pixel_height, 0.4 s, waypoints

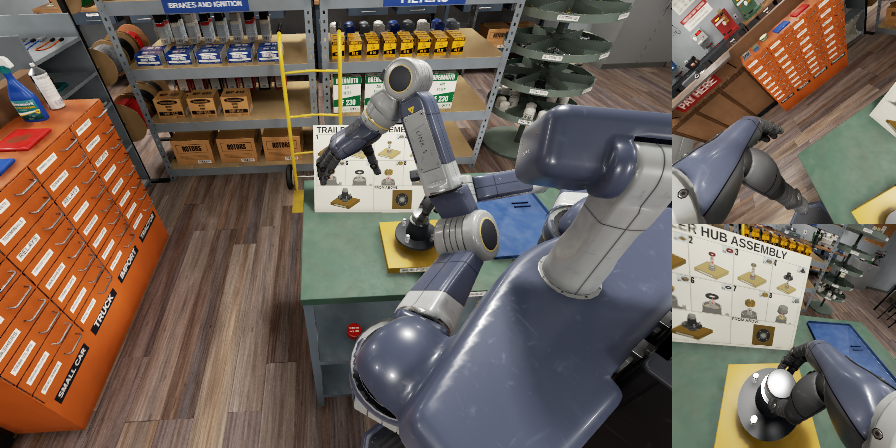R 237 667 740, -31 94 14, 42 0 91, 40, tips 16 18 124, 23 73 125, 5 73 125, -10 43 56, -22 42 51. L 24 438 631, 8 99 7, 100 -8 -2, 96, tips 15 12 123, 21 -106 124, 4 -106 125, -13 -107 122, -28 -104 102. Base. Camera 813, -1 69 73, 100 2 0

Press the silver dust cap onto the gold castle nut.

R420214146500500501504t500497500i500502500m500502500r500499500l501500500 L350171375500500500500 B500500500
